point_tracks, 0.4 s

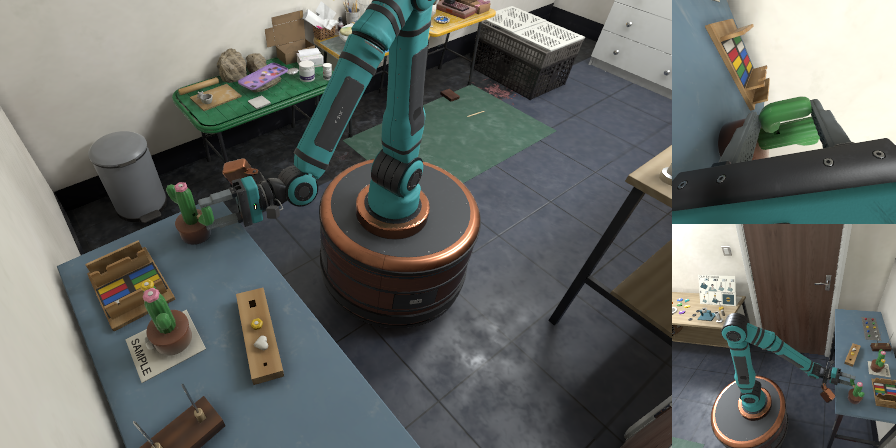R -295 -22 1037, -90 32 -30, -1 -70 -71, 60. Base. Camera 836, 0 -69 -72
0: (256.5, 197.6, 1.073)
1: (210.4, 225.5, 1.066)
2: (203.0, 200.3, 1.009)
base: (0.000, 0.000, 0.000)

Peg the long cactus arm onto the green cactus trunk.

0: (255.3, 197.3, 1.074)
1: (208.6, 223.3, 1.064)
2: (202.3, 201.6, 1.013)
